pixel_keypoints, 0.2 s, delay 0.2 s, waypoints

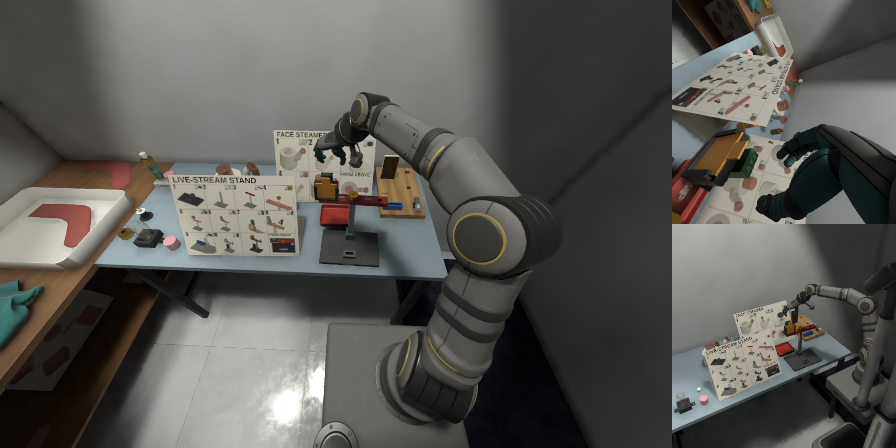R -11 -180 634, 13 29 95, -94 -28 21, 45, tips 12 11 105, 20 68 105, 5 68 106. Base. Head 2 52. Camera 1543, 0 -62 -78

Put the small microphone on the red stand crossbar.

R500346508517406482498391507t500501500i500500500m500500500 B499500500 E499499
